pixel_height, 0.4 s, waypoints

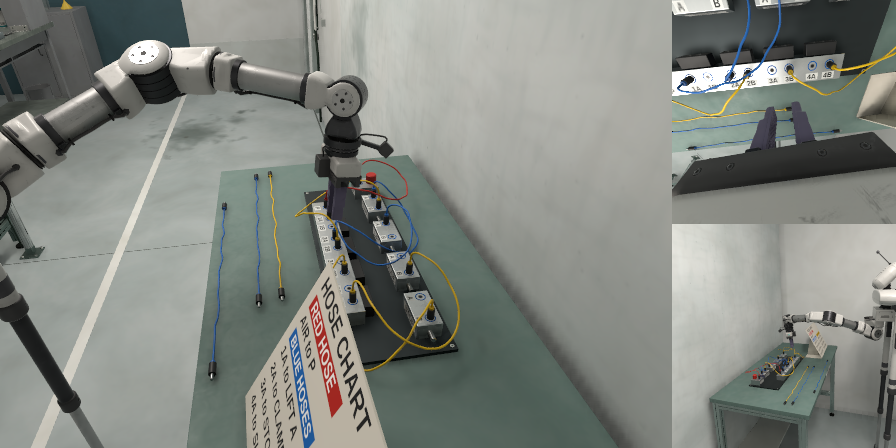R -12 459 753, -12 99 -8, 30 -4 -95, 23. Base. Camera 648, -1 55 84, 100 2 0

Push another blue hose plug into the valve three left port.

R302213189485454527500 B500500500
